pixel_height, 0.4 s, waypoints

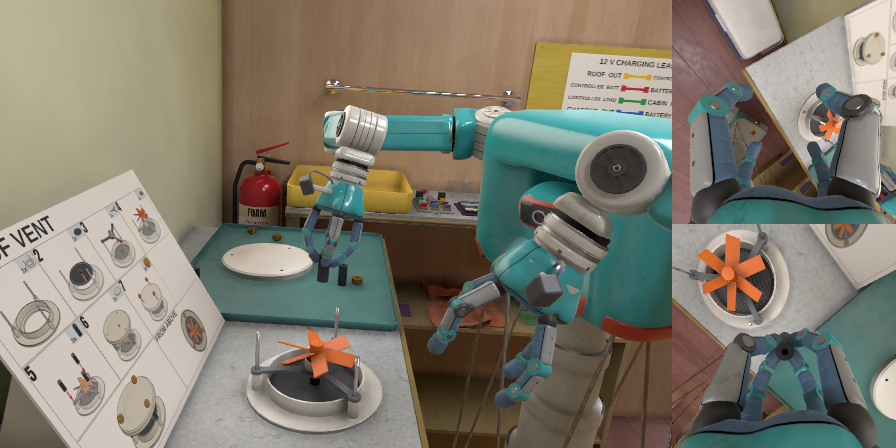R 2 298 791, -21 95 -23, -4 22 97, 13, tips 0 -13 123, 14 0 122, 0 14 123, -12 0 123. L 157 264 452, -46 89 4, -84 -42 -33, 90, tips 0 52 124, 51 0 123, 0 -51 123, -51 0 123. Base. Camera 454, 2 29 96, 100 -6 0

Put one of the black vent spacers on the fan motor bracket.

R340273150499496500487t500510495i487500493m500485492r515500491 L477355190500500500501t500500500i500500500m500500500r500500500 B500500500
